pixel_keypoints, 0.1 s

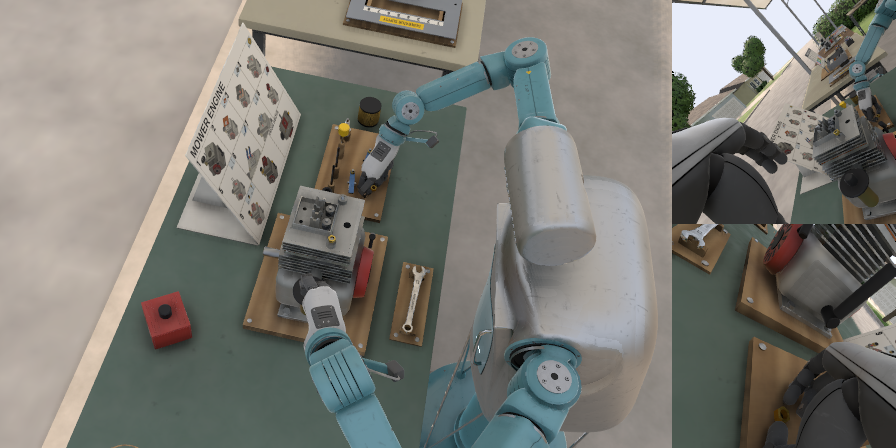R 87 -82 1802, -11 61 79, -64 56 -52, 11, tips 17 29 106, 18 66 107, 6 44 74. L -29 151 1176, -16 27 95, 19 95 -24, 82, tips 15 2 125, 21 -96 126, 4 -96 125. Base. Camera 2169, 9 -58 -81

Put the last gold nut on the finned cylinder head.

R543398501538444500532452502t500502501i500498501m500499499 L493623500t500500500i500500500m500499500
